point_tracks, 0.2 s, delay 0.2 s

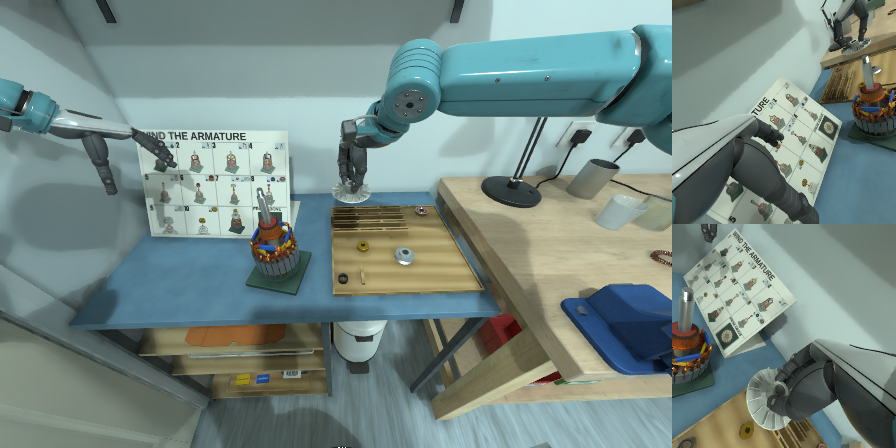R 32 -87 471, -6 76 65, -37 -62 69, 19, tips 15 30 124, 21 64 125, 4 64 125. L -402 -103 466, 15 75 64, -57 60 -56, 96, tips 15 12 123, 21 -106 124, 4 -106 125. Base. Head -12 42. Camera 1302, 0 -74 -67
0: (357.1, 121.4, 0.393)
1: (354.1, 186.2, 0.458)
2: (346.2, 177.0, 0.485)
3: (0.015, 0.030, 0.124)
4: (0.021, 0.064, 0.125)
5: (0.004, 0.064, 0.125)
10: (92.8, 111.9, 0.389)
11: (110.0, 187.8, 0.433)
12: (169.2, 161.2, 0.499)
13: (0.015, 0.012, 0.123)
14: (0.021, -0.106, 0.124)
15: (0.004, -0.106, 0.125)
base: (0.000, 0.000, 0.000)
head: (-0.210, 0.734)

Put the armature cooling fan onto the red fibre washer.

0: (295.7, 92.0, 0.336)
1: (300.8, 168.9, 0.406)
2: (297.3, 162.9, 0.423)
3: (0.017, 0.048, 0.118)
4: (0.020, 0.051, 0.121)
5: (0.004, 0.057, 0.122)
10: (92.5, 111.5, 0.388)
11: (109.8, 187.6, 0.433)
12: (169.0, 161.0, 0.498)
